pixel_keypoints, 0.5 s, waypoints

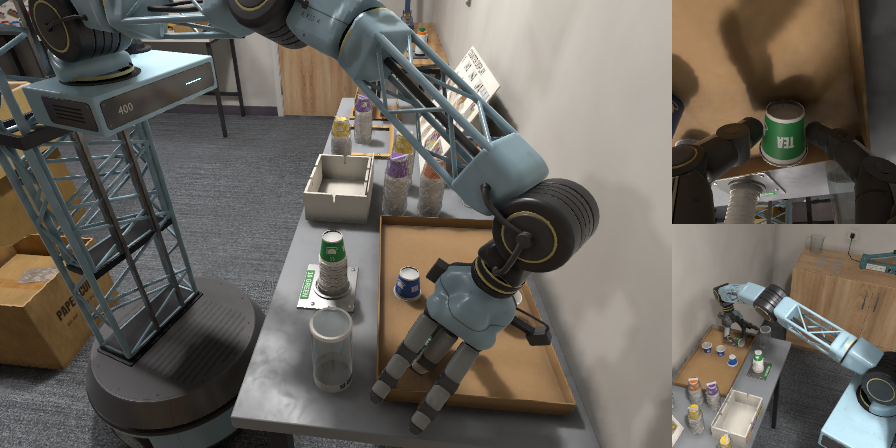R 141 183 617, -28 66 69, -52 50 -69, 39, tips 0 -32 176, 30 124 157, 0 30 178, -30 125 157. Base. Camera 1387, -2 -82 -58

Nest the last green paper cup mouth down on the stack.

R619533416595599423587632440t500503499i500492507m500496499r500495504 B500500500
